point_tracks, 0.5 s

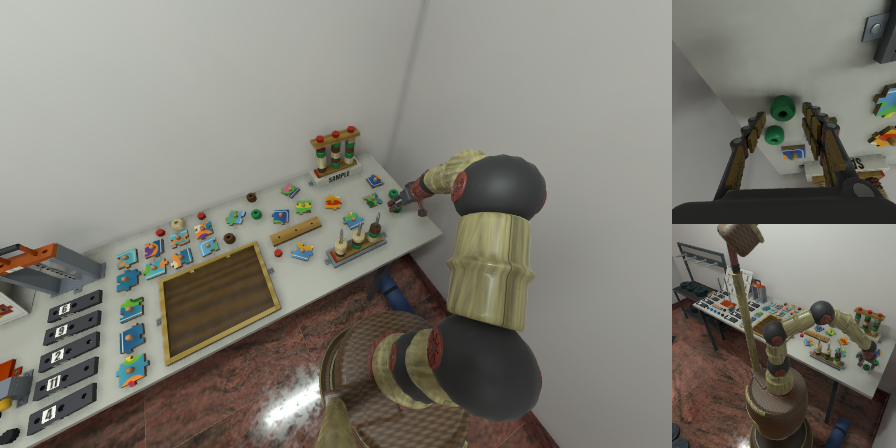R 279 -86 995, -13 18 97, -95 24 -17, 60. Base. Head -9 56. Camera 828, 0 -56 -83
0: (409.9, 195.5, 0.878)
1: (405.8, 201.6, 1.002)
2: (389.4, 205.7, 0.988)
base: (0.000, 0.000, 0.000)
head: (-0.159, 0.977)

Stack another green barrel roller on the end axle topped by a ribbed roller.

0: (409.1, 198.4, 0.891)
1: (402.5, 204.6, 1.013)
2: (391.5, 207.3, 1.003)
